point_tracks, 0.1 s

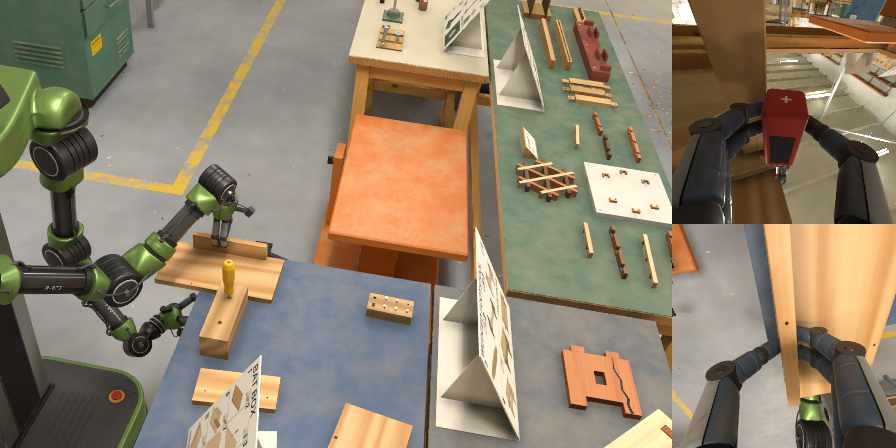R -315 45 1897, -11 83 55, -15 53 -84, 9, tips 0 -9 142, 12 16 146, -12 17 145. L -392 249 2070, 96 -29 1, -20 -64 74, 35, tips 0 26 144, 12 -26 146, -12 -26 146. Base. Camera 2108, 9 -76 -64
0: (223.6, 202.8, 1.831)
1: (224.1, 236.3, 1.909)
2: (221.1, 242.0, 1.885)
3: (0.000, -0.009, 0.142)
4: (0.012, 0.016, 0.146)
5: (-0.012, 0.017, 0.145)
10: (169.1, 316.1, 2.069)
11: (206.2, 298.1, 2.090)
12: (207.3, 311.3, 2.050)
13: (0.000, 0.026, 0.144)
14: (0.012, -0.026, 0.146)
15: (-0.012, -0.026, 0.146)
base: (0.000, 0.000, 0.000)

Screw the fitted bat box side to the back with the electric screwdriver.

0: (223.8, 202.6, 1.832)
1: (223.6, 237.0, 1.906)
2: (221.6, 240.9, 1.889)
3: (0.000, 0.018, 0.125)
4: (0.012, -0.013, 0.132)
5: (-0.012, -0.011, 0.133)
10: (169.2, 316.5, 2.071)
11: (206.5, 300.3, 2.087)
12: (207.3, 309.9, 2.057)
13: (0.000, -0.007, 0.129)
14: (0.012, 0.002, 0.136)
15: (-0.012, 0.002, 0.136)
